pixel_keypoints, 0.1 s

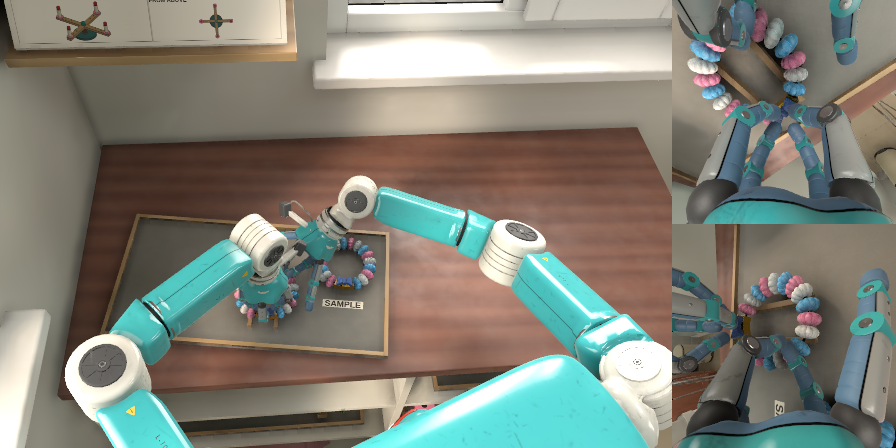R -98 97 1180, -65 69 32, 55 14 82, 0, tips 0 -6 122, 86 0 116, 0 5 122, -86 0 117. L -130 150 1119, -4 57 82, 100 2 4, 15, tips 0 16 123, 14 0 123, 0 -13 123, -15 0 123. Base. Camera 1080, 4 -57 -82

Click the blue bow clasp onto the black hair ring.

R489510500446572500452573500t500502499i500500500m500497499r496500496 L426573503436621503422622503t500496500i496500500m500504500r505500500 B500500500
